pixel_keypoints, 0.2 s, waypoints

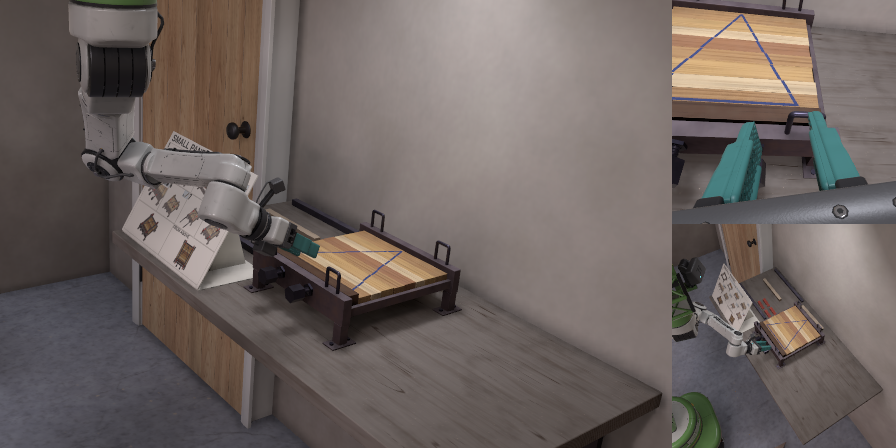R -65 51 1680, 67 37 64, 68 5 -73, 42. Base. Camera 842, 8 -93 -35

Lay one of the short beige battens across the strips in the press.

R425503500458534500477537500 B536502487
